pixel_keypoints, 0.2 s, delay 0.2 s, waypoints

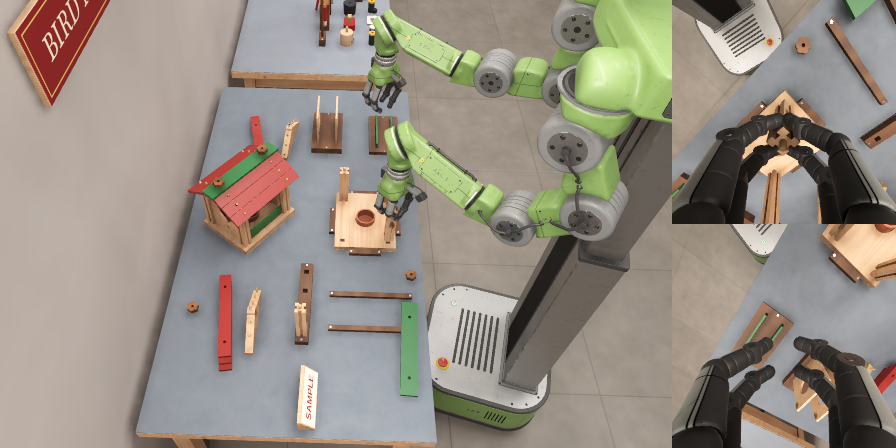R 136 -364 1640, -1 63 78, -81 45 -38, 22, tips 18 -19 147, 18 19 146, -18 19 146, -18 -19 147. L 150 -32 1440, -1 62 78, -72 53 -44, 0, tips 19 5 146, 18 -7 146, -18 -8 146, -18 7 146. Base. Camera 1254, 1 -62 -78

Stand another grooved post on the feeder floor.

R547269500548317499539322501t500500500i500500501m500500501r500499500 L559435501552485501557479501t499485492i501524486m501524486r501476486 B500500500
